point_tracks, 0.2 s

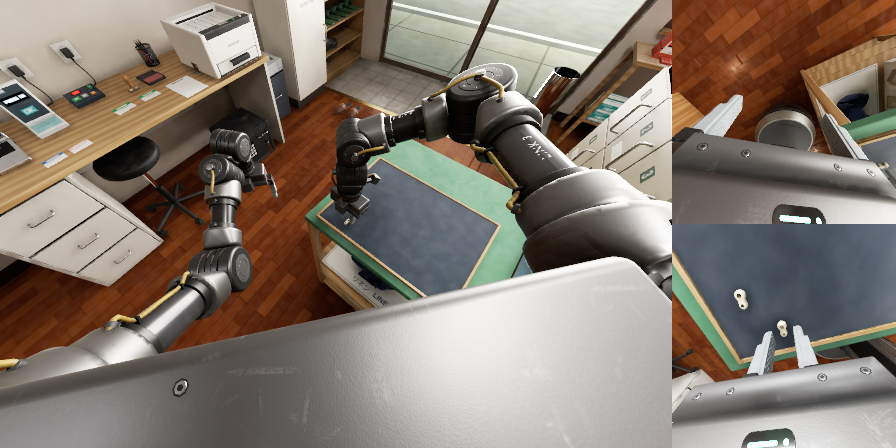R 39 -22 728, 1 51 86, 72 60 -36, 27. L -263 -90 740, 0 51 86, 98 -17 10, 110. Base. Camera 661, 0 -51 -86
0: (348.7, 193.0, 0.625)
1: (341.7, 211.9, 0.736)
2: (352.3, 220.4, 0.719)
10: (242.7, 169.9, 0.637)
11: (275.4, 192.7, 0.747)
12: (235.4, 198.9, 0.734)
base: (0.000, 0.000, 0.000)

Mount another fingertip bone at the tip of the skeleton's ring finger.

0: (348.0, 196.8, 0.642)
1: (341.0, 214.8, 0.753)
2: (351.4, 223.1, 0.737)
10: (242.8, 169.8, 0.637)
11: (275.4, 192.7, 0.747)
12: (235.5, 198.9, 0.734)
